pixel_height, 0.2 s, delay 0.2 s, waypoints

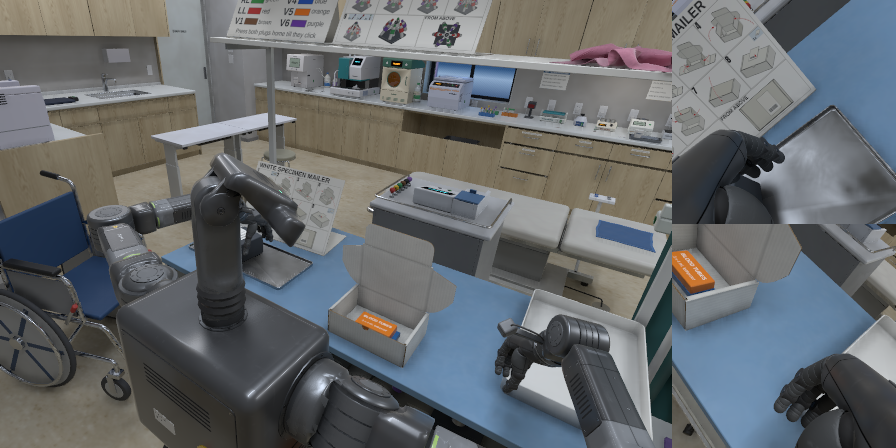R 380 637 582, -19 98 -5, 16 8 98, 34, tips 15 22 124, 21 71 125, 4 71 125, -12 72 122, -27 74 109. L -230 653 1126, 0 100 -1, -55 -1 -84, 96, tips 15 10 124, 21 -103 125, 4 -103 125, -13 -104 122, -28 -101 104. Base. Camera 788, 2 45 89, 100 -4 0

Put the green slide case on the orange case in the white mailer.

R504377151500499499499t500500500i500499500m500501502r500500499l500500500 L242231136501499500499t500500500i500501500m500500500r500500500l500499499 B500499500
